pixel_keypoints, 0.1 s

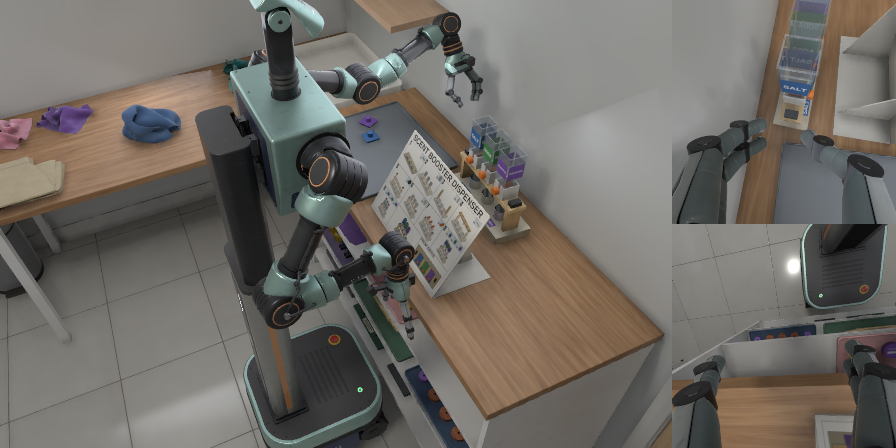R 171 243 1549, 10 77 63, -31 -58 76, 126, tips 0 -75 146, 12 74 147, -12 74 147. L 411 -391 1798, 34 88 33, -87 43 -25, 36, tips 0 27 145, 12 -27 146, -12 -26 147. Base. Camera 1315, -6 -71 -71

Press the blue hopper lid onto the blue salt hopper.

R560586500i500500500m500500500 L604258527610315531619308529t500492498i500506498m500506498 B500500500
